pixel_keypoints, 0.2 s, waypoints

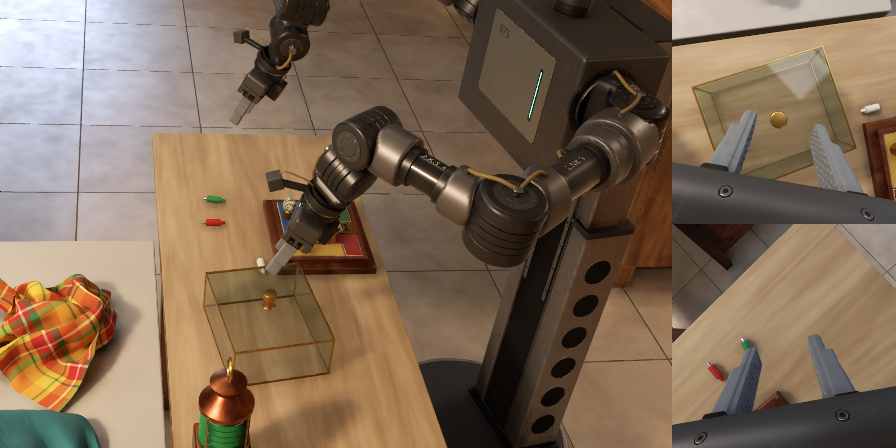R -190 -225 2008, -49 62 61, 34 -51 79, 46. L -92 51 1621, -52 64 56, 21 -55 81, 52. Base. Camera 1175, 13 -81 -58

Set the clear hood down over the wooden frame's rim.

R430268501397343501410322501 L481475500448527500437565500 B500500500
